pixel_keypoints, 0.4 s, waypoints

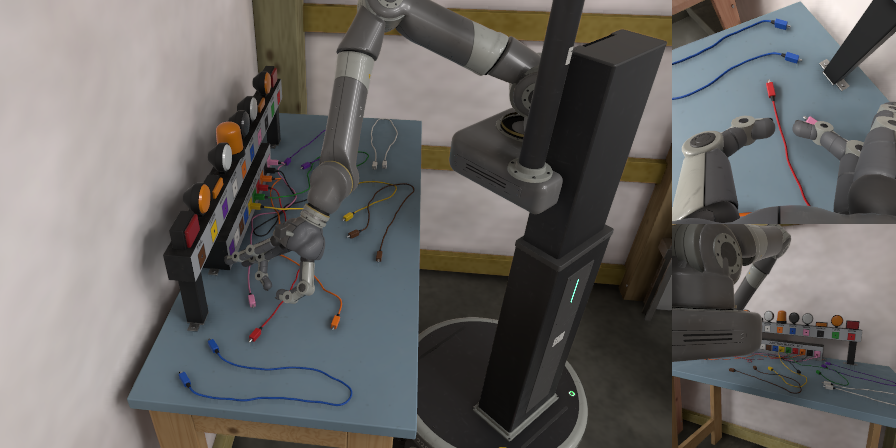R -137 148 1251, -48 87 8, -73 -45 51, 21, tips 0 -23 158, 30 122 159, 0 21 160, -30 125 157. Base. Camera 1778, 0 -80 -60

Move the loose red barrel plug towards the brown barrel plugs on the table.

R458565489430641481419628476t500500500i500503497m500501500r500500500 B500500500
